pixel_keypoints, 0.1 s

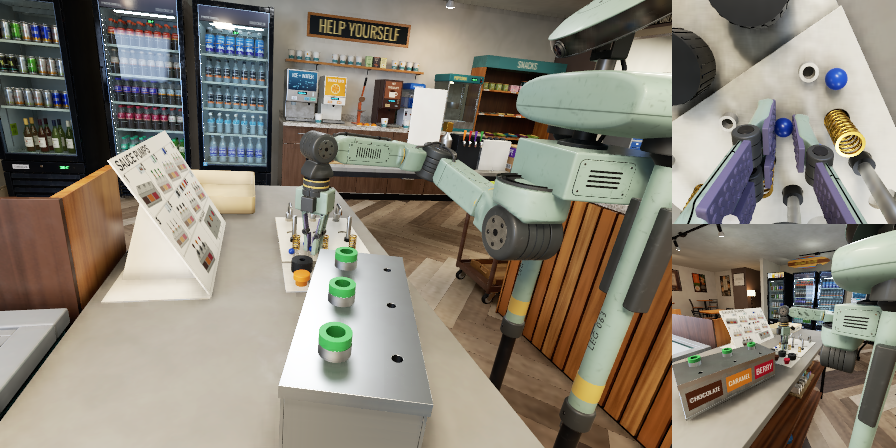R -60 53 937, -8 94 34, -93 -20 32, 13. Base. Camera 397, 8 -94 -34

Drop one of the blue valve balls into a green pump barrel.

R478456496480526498472522495 B500500500
